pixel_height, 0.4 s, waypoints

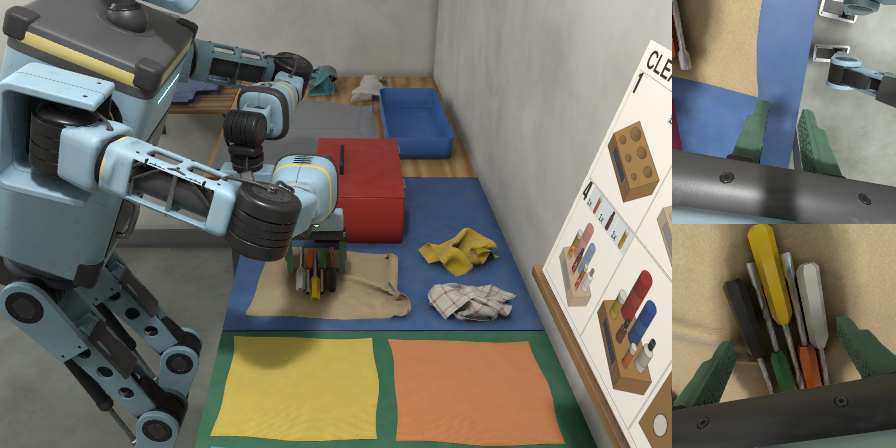R -41 738 1156, 1 100 -1, -100 1 -2, 95. L -187 693 1277, -2 100 -1, -99 -1 11, 29. Base. Camera 769, 0 48 87, 100 0 0

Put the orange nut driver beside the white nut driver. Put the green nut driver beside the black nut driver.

R315270018500500500500 L249217077500500500500 B500500500
